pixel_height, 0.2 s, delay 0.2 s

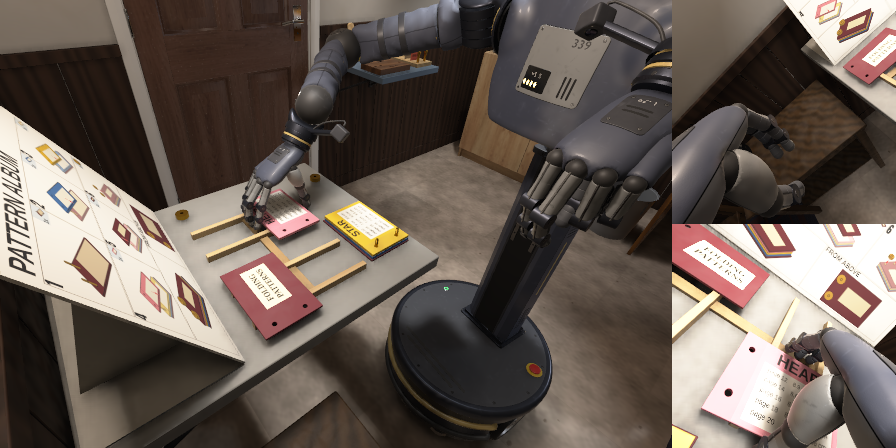R -94 430 583, 5 100 -8, -77 -1 -64, 96, tips 15 -15 122, 21 107 123, 4 108 124, -12 109 120, -28 107 101. L 234 217 291, 0 100 0, 86 0 51, 34, tips 15 -23 125, 24 -71 126, 6 -71 126, -10 -40 66, -21 -39 60. Base. Camera 451, 2 61 79, 100 -4 0

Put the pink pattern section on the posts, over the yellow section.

R281212021500500500490t502518504i500493502m500492501r500494501 L551222234500500500501t500500500i500500500m500500500r500500500l500500500 B500500500
